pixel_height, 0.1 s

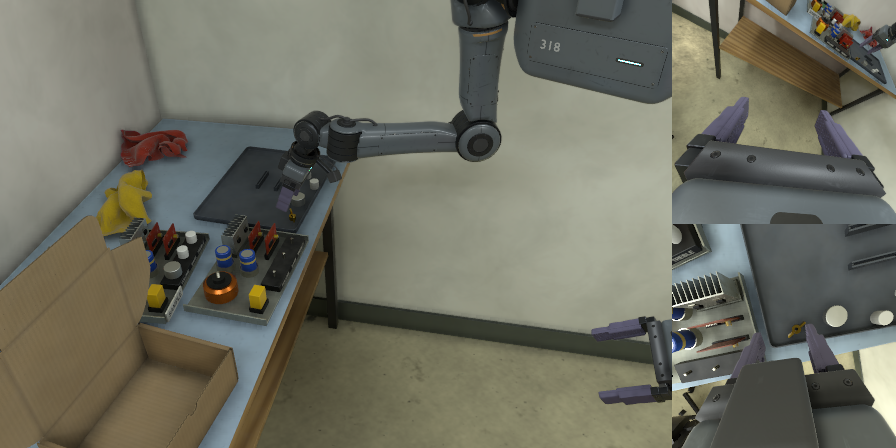R -146 836 1232, -35 93 11, 31 0 95, 60. L 394 767 638, -81 52 28, 15 -29 95, 94. Base. Camera 921, -2 60 80, 100 4 0

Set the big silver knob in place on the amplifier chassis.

R292186079501501499500 L604364154 B500500500
